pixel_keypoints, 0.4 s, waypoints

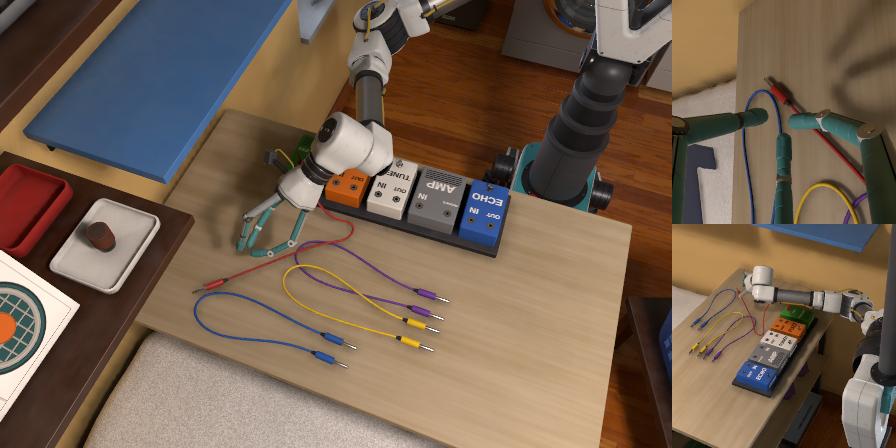R -167 45 1132, -62 67 42, 63 10 77, 19, tips 0 -24 200, 10 6 200, -10 6 200. Base. Camera 1842, -2 -53 -84

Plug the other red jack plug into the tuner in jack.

R444481504403541507416542502t500500500i499499500m501499500 B500500500
